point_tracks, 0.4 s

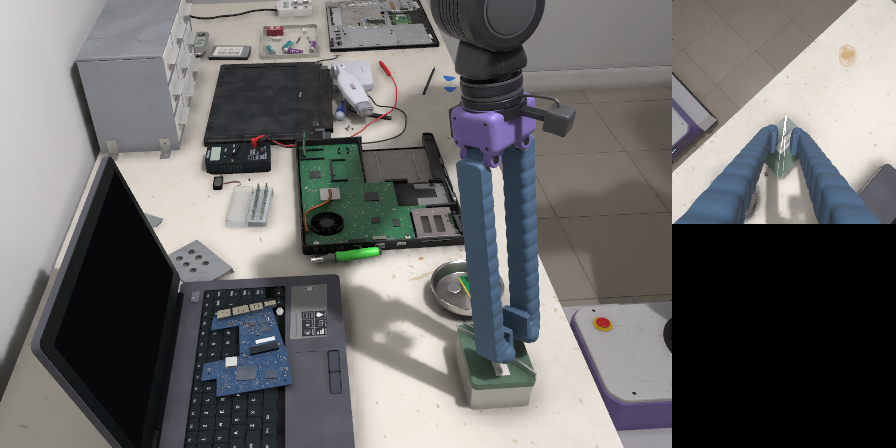R 217 136 862, 17 86 48, -75 43 -51, 24. Camera 748, -2 -78 -62
0: (501.7, 250.7, 0.805)
1: (517.6, 322.0, 0.874)
2: (496.3, 339.7, 0.851)

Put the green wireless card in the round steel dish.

0: (469.0, 204.2, 0.844)
1: (485.4, 276.2, 0.913)
2: (461.9, 290.7, 0.893)
